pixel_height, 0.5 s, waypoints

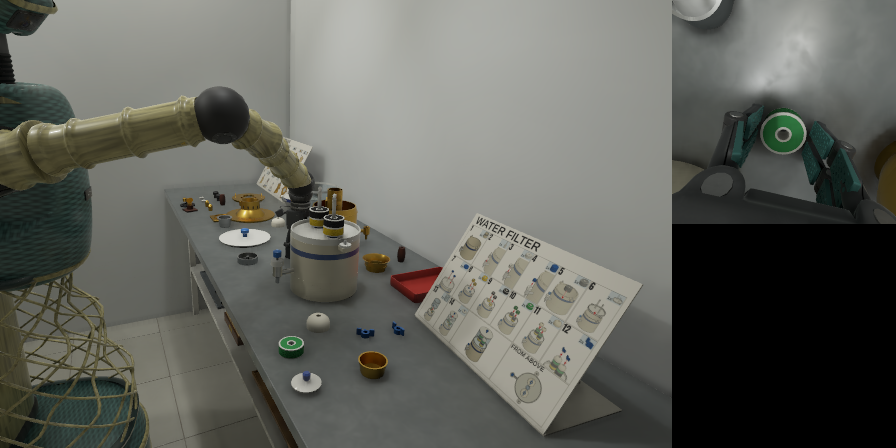R -99 530 1336, 0 100 0, 56 0 83, 63. Base. Camera 557, 1 31 95, 100 -4 0

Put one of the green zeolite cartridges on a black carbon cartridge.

R299251028500500500479 B500500500
